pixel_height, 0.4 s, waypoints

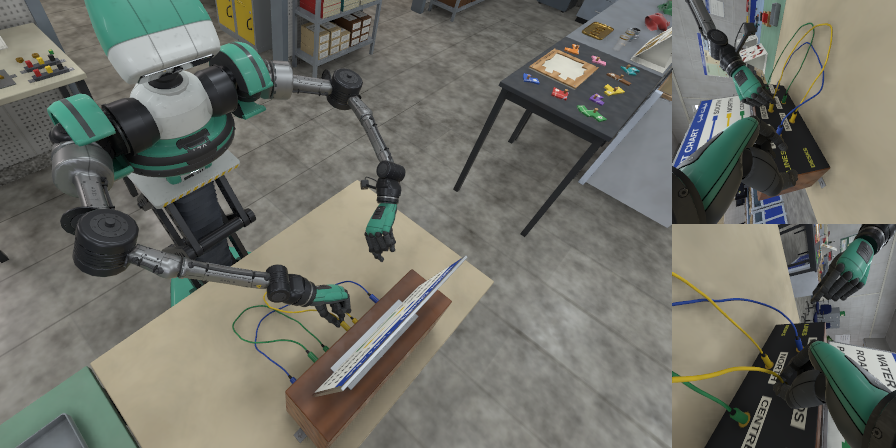R 89 876 388, 42 79 -45, 72 1 69, 0, tips 17 40 124, 17 52 125, 7 45 62, -10 42 56, -22 42 51. L 216 841 579, 44 77 -45, 70 2 72, 19, tips 15 -23 124, 15 -71 126, 7 -44 74, -10 -40 66, -21 -39 59. Base. Camera 991, 7 78 62, 100 -9 0

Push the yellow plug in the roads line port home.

R338318119500500500500t499508497i501493497m500500501r499501500l500500500 L385251151500500500499t500500500i500500500m500500500r500500500l501500499 B500500500
